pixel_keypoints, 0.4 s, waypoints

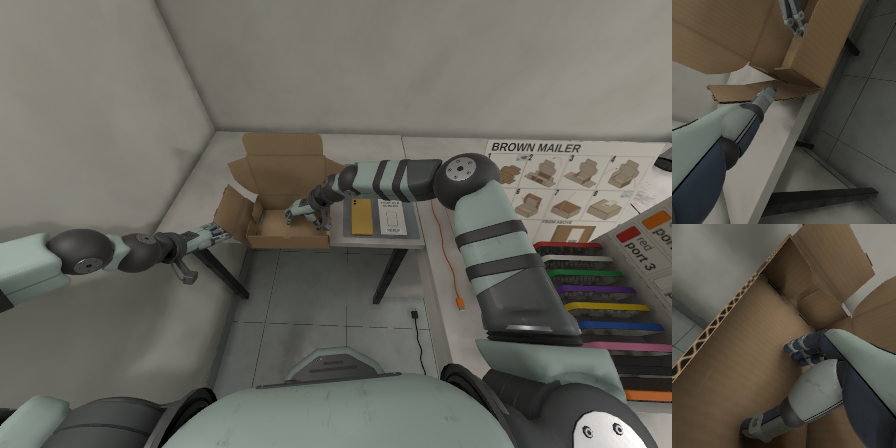R -102 1 708, -2 57 82, -97 -20 12, 81, tips 13 -8 103, 18 89 104, 1 91 105, -10 90 102. L -336 79 600, -11 55 82, -31 77 -56, 23, tips 47 -87 62, 22 -117 86, 4 -129 85, -15 -122 82. Base. Head -5 54. Camera 1339, 0 -58 -81

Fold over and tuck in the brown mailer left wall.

R464467516483508512454499514t500502500m502499501r500500500 L373502500389548507402524505t500500500i501495493m500500500r500500500 B500500500
